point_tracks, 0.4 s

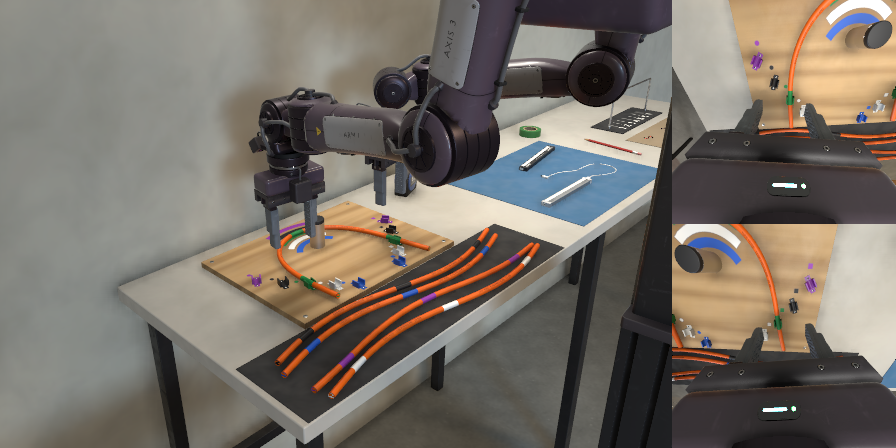R 108 -61 1270, 3 90 44, 61 -36 71, 60. L -74 19 1114, 3 90 44, 82 -27 51, 60. Base. Camera 1385, -3 -90 -43
0: (390.3, 133.4, 1.217)
1: (378.5, 198.8, 1.242)
2: (400.7, 185.3, 1.298)
10: (287.9, 168.9, 1.062)
11: (311.5, 227.6, 1.134)
12: (271.9, 240.6, 1.094)
base: (0.000, 0.000, 0.000)

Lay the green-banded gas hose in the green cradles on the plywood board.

done
